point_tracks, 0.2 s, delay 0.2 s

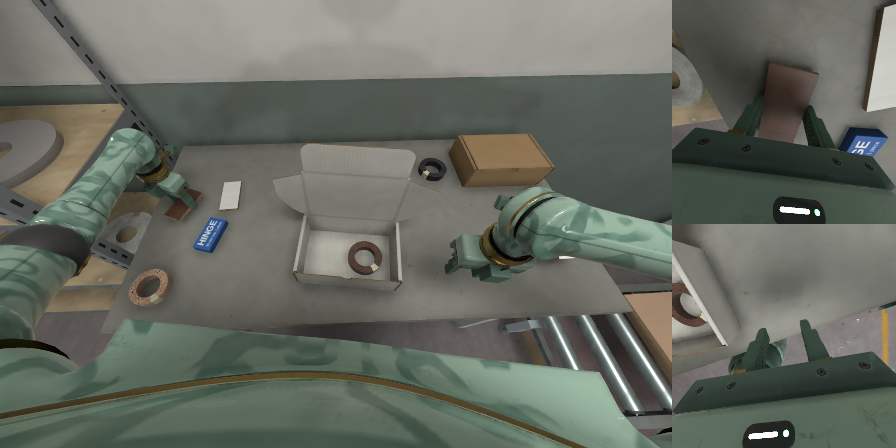R 265 96 473, 1 47 88, 99 9 -6, 44. L -468 -67 700, 0 51 86, 93 30 -18, 54. Base. Head 6 59. Camera 584, 0 -51 -86
0: (498.0, 247.6, 0.367)
1: (446.4, 267.3, 0.475)
2: (478.1, 270.6, 0.471)
10: (156.8, 174.0, 0.597)
11: (192.8, 204.8, 0.693)
12: (173.2, 197.8, 0.707)
base: (0.000, 0.000, 0.000)
head: (0.101, 1.030)

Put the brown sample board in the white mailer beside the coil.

0: (498.5, 247.8, 0.367)
1: (446.7, 267.5, 0.475)
2: (478.5, 270.7, 0.471)
10: (145.2, 160.4, 0.552)
11: (184.8, 195.1, 0.648)
12: (165.4, 188.4, 0.661)
base: (0.000, 0.000, 0.001)
head: (0.104, 1.028)
